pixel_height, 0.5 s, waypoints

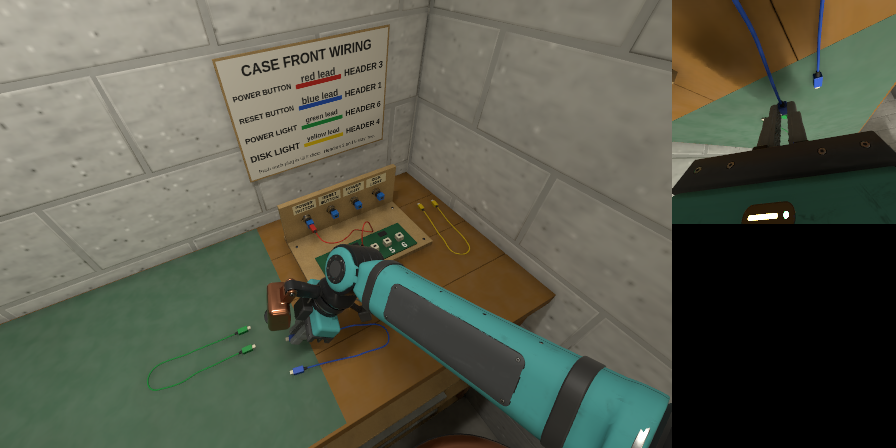R -115 607 283, -56 82 -13, 21 0 -98, 11. Camera 658, -4 71 71, 100 5 0

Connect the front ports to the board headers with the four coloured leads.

R320275123501557500489
